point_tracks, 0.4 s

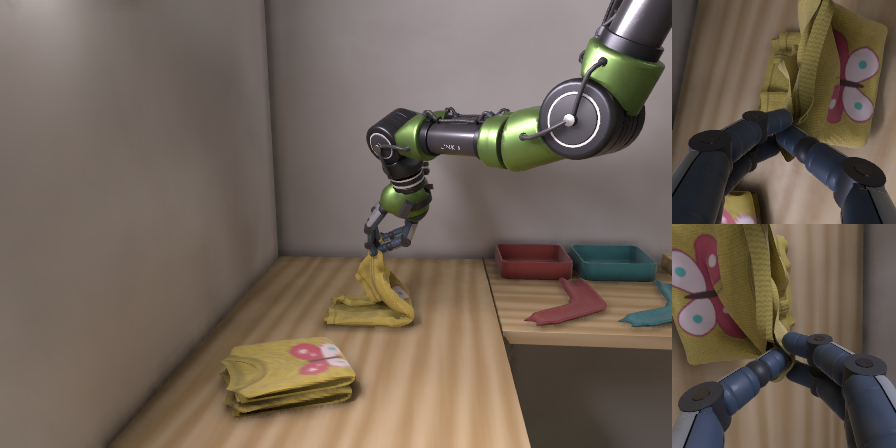R 97 24 1280, -53 85 4, -85 -53 -1, 0, tips 0 -5 145, 12 7 147, -12 7 145. L 84 45 1158, -36 77 53, 92 36 11, 0, tips 0 3 144, 12 -3 147, -12 -9 147. Base. Camera 467, -3 -97 -23
0: (410.8, 186.4, 1.274)
1: (384.5, 236.9, 1.280)
2: (376.5, 231.9, 1.280)
3: (0.000, -0.005, 0.145)
4: (0.012, 0.007, 0.147)
5: (-0.012, 0.007, 0.145)
10: (405.6, 197.4, 1.094)
11: (383.7, 248.4, 1.159)
12: (374.2, 244.7, 1.157)
13: (0.000, 0.003, 0.144)
14: (0.012, -0.003, 0.147)
15: (-0.012, -0.009, 0.147)
base: (0.000, 0.000, 0.000)

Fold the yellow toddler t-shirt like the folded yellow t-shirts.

0: (389.7, 201.9, 1.284)
1: (364.2, 252.1, 1.290)
2: (356.2, 247.3, 1.291)
3: (0.000, 0.023, 0.126)
4: (0.012, -0.018, 0.133)
5: (-0.012, -0.013, 0.135)
10: (379.3, 215.7, 1.106)
11: (360.1, 265.7, 1.170)
12: (350.6, 262.4, 1.168)
13: (0.000, -0.024, 0.126)
14: (0.012, 0.021, 0.132)
15: (-0.012, 0.017, 0.133)
